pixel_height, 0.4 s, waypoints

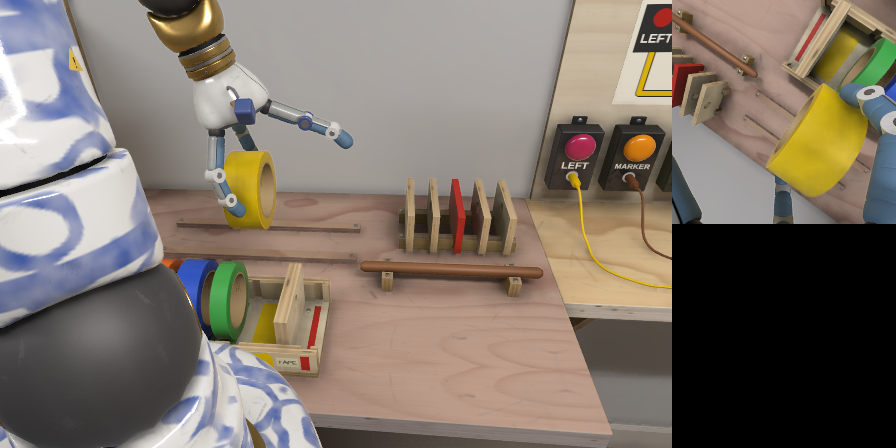R -98 320 563, 32 95 -2, -94 32 10, 142, tips 0 -112 126, 56 31 146, -56 31 146. Base. Camera 527, -2 58 82, 100 4 0

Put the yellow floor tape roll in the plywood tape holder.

R279240151499500500487t500501500i481497500m520497500 B500500500
